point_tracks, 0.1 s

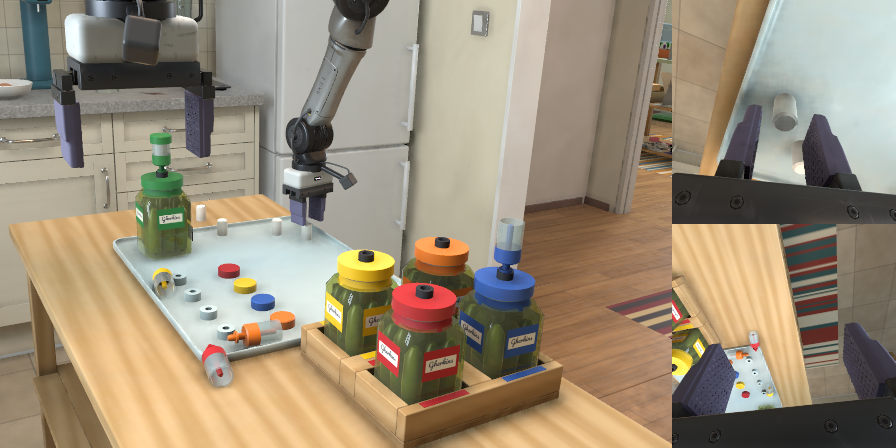R -167 -67 618, -4 95 32, -87 12 -47, 94. L -60 -17 1532, -4 95 32, -72 19 -67, 38. Base. Camera 1330, 4 -95 -32
0: (129.5, -6.4, 0.580)
1: (201.6, 138.4, 0.645)
2: (65.6, 148.0, 0.591)
10: (307.9, 158.8, 1.494)
11: (295.9, 217.6, 1.512)
12: (316.7, 212.4, 1.551)
base: (0.000, 0.000, 0.000)

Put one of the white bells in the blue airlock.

0: (128.6, -6.5, 0.580)
1: (200.7, 138.5, 0.645)
2: (64.5, 147.9, 0.591)
10: (307.6, 164.5, 1.496)
11: (299.4, 222.2, 1.522)
12: (312.7, 218.8, 1.547)
